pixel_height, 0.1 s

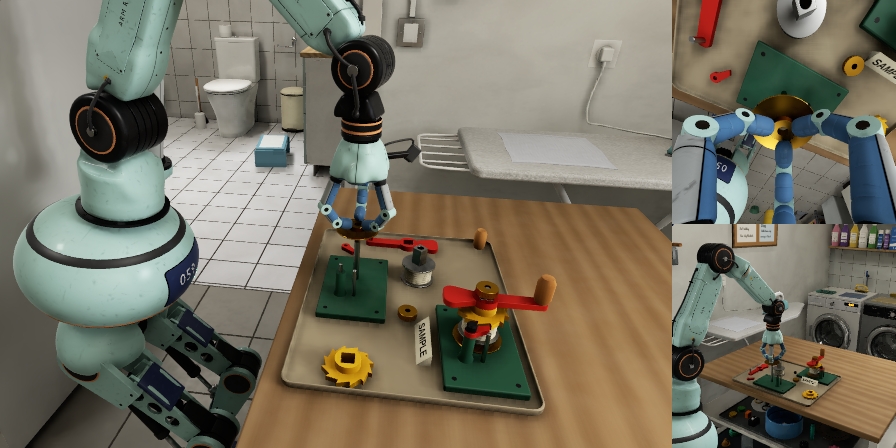R 43 358 651, 1 100 0, -18 0 -98, 20, tips 0 -19 133, 15 8 133, -15 9 133. Base. Camera 479, 1 48 88, 100 -2 0

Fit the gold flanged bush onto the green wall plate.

R357227118500500500485t500506496i490495493m510495493 B500500500
